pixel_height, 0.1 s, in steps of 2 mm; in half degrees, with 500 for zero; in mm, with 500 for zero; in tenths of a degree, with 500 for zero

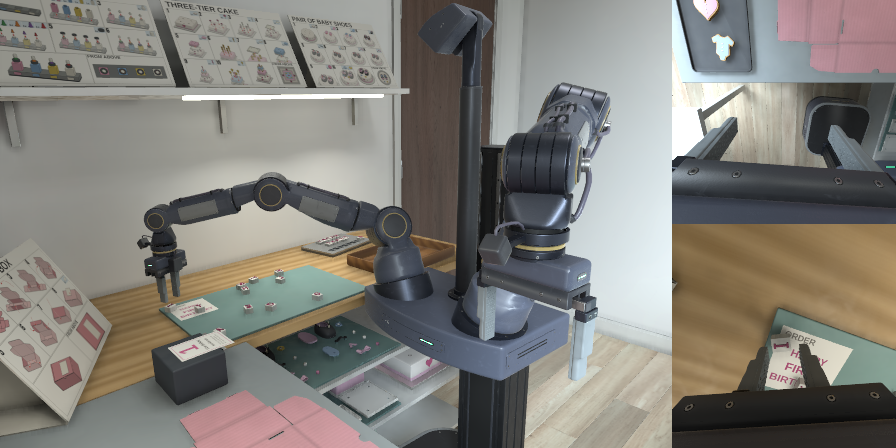R -486 485 1227, 0 100 0, 42 0 91, 36. L 224 287 516, 0 100 0, -58 0 82, 110. Base. Camera 1339, -1 23 97, 100 4 0

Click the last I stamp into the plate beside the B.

R168296426500498500500 L527346526500500500500 B500500500
